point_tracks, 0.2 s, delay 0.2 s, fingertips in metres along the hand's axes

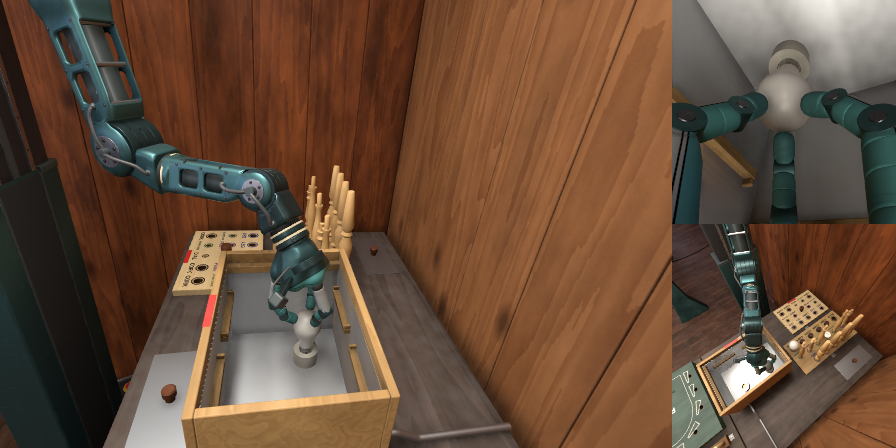R -55 163 638, 5 84 54, -71 -35 61, 30, tips 0 -23 152, 20 12 152, -20 12 152. Base. Camera 557, 8 -90 -44
0: (298.3, 260.8, 0.573)
1: (314.2, 318.9, 0.623)
2: (296.1, 305.1, 0.653)
3 thumb: (0.000, -0.023, 0.152)
4 index: (0.020, 0.012, 0.152)
5 middle: (-0.020, 0.012, 0.152)
base: (0.000, 0.000, 0.000)

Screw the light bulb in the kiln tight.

0: (298.3, 261.8, 0.574)
1: (303.1, 323.5, 0.617)
2: (306.8, 302.7, 0.660)
4 index: (0.021, 0.012, 0.152)
5 middle: (-0.021, 0.012, 0.152)
